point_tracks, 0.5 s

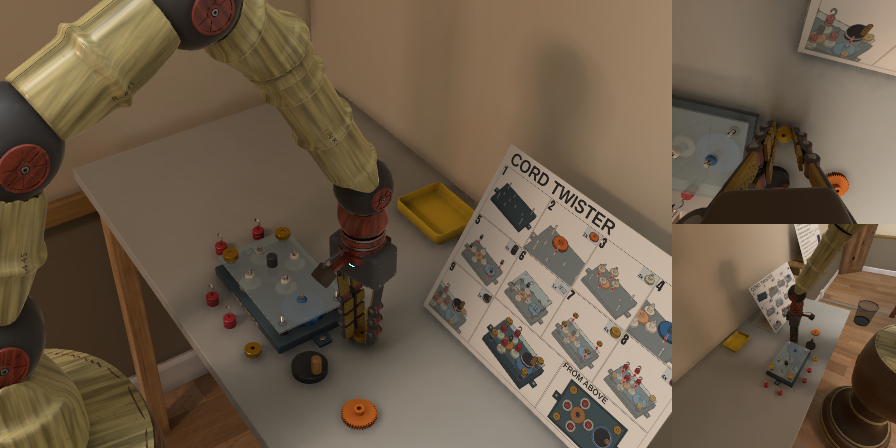R 41 160 1380, 1 77 64, 74 42 -52, 24. Base. Camera 1034, -1 -77 -64
0: (361.8, 269.7, 1.303)
1: (350.7, 319.8, 1.391)
2: (372.3, 333.5, 1.368)
base: (0.000, 0.000, 0.000)

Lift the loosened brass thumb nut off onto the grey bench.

0: (361.7, 274.6, 1.307)
1: (357.8, 326.7, 1.391)
2: (365.1, 334.7, 1.378)
